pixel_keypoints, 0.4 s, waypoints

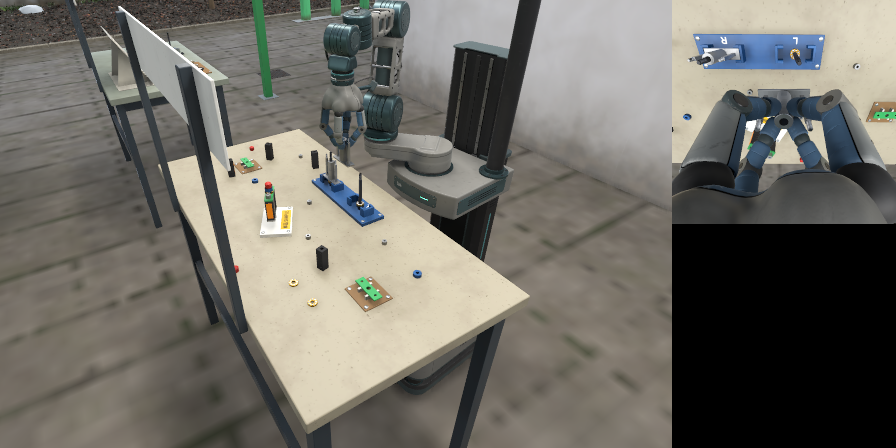R 19 -229 1174, 1 82 58, -24 56 -79, 15, tips 0 -18 157, 18 0 157, 0 16 158, -17 0 157. Base. Camera 732, -2 -81 -58

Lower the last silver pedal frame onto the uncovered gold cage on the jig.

R524324511524384506522388516t500514493i481500490m501475486r522500488
